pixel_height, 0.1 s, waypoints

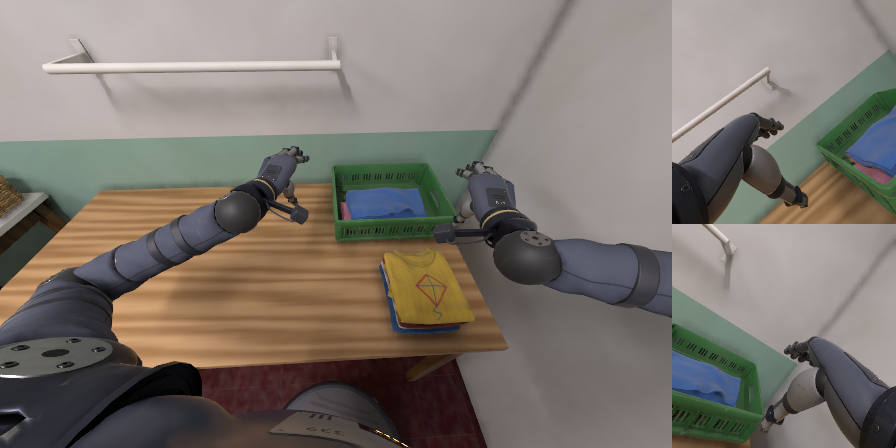R 276 331 378, 10 74 66, 12 -67 73, 96, tips 16 -12 123, 22 105 124, 4 106 126, -13 107 122, -28 101 104. L -94 352 469, 19 75 64, -22 66 -72, 96, tips 15 12 123, 21 -106 124, 4 -106 125, -13 -107 121, -28 -103 103. Base. Head 14 48. Camera 615, 0 74 67, 100 0 0

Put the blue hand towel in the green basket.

R459197282500500500499t500501501i500500500m500500500r501499500l499503498 L297179263500500500499t500500500i500500500m501500500r500501500l500499500 B500500500 E499500
